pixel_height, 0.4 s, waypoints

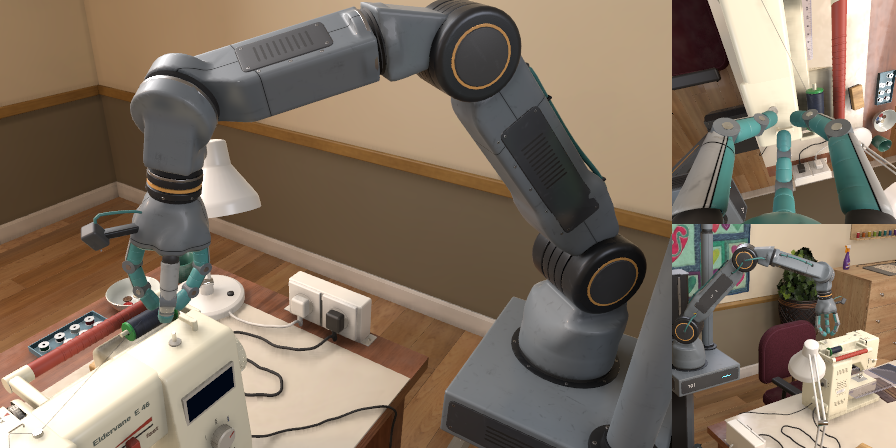R -204 411 572, -18 98 -3, -25 -2 97, 18, tips 0 -17 146, 14 8 147, -14 8 146. Camera 776, 0 46 89, 100 -1 0

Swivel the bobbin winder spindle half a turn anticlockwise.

R171316348500529479501t500500500i500500500m500500500
